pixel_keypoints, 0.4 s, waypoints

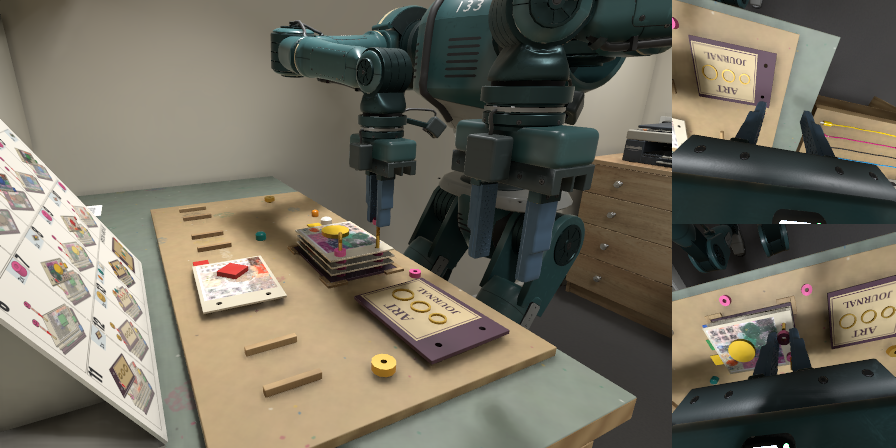R 66 -12 636, 0 95 33, 45 29 -84, 16. L 157 29 388, 0 95 32, 44 29 -85, 48. Base. Camera 1097, -1 -95 -32

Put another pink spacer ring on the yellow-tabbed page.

R543396515535506510547516517 L683351500 B500500500
